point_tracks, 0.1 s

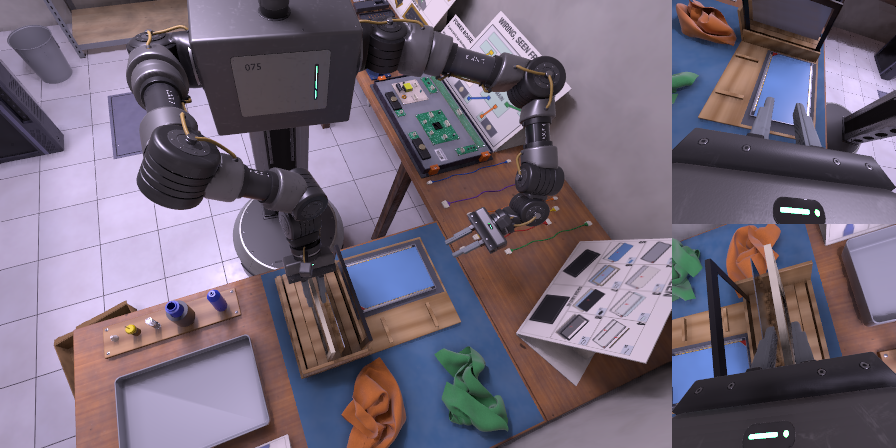R -47 179 831, 14 91 40, -95 24 -21, 22. L 316 64 939, -83 49 26, -36 -84 41, 28. Base. Camera 977, 8 -47 -88
0: (306.4, 254.1, 0.783)
1: (323.5, 295.4, 0.835)
2: (306.8, 300.5, 0.826)
10: (494.6, 224.8, 0.907)
11: (447.9, 239.0, 0.949)
12: (456.8, 254.4, 0.929)
base: (0.000, 0.000, 0.000)

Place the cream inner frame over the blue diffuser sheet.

0: (306.5, 254.3, 0.783)
1: (319.3, 296.8, 0.833)
2: (311.3, 299.3, 0.829)
